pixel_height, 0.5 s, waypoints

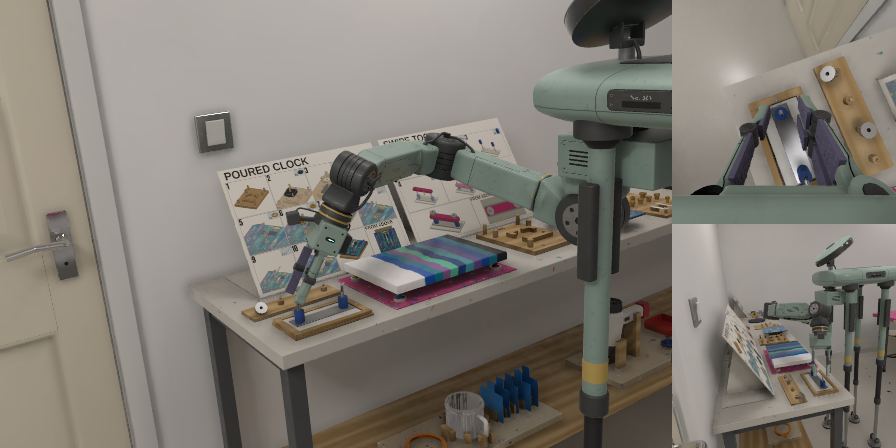R -110 466 1241, -49 87 -9, -19 0 98, 35. Base. Camera 539, -2 26 96, 100 9 0

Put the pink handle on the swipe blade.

R363228148500534492507 B500500500
